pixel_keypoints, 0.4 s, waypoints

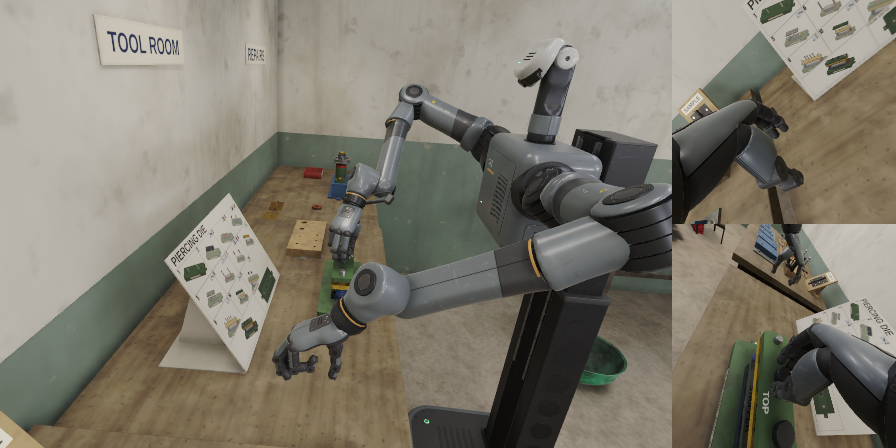R 26 85 1084, -8 92 37, -46 30 -84, 29, tips 17 24 124, 26 69 125, 6 69 125, -13 40 66. L -47 266 715, -6 92 38, 100 8 -3, 65, tips 17 -6 123, 27 -87 125, 6 -87 125, -13 -40 66. Base. Camera 633, 6 -92 -38

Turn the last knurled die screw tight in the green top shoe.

R511483500509538498506548501t500500500i500500500m500499500r500500500 L476633500t500500500i500500500m500499499r500500500 B500500500
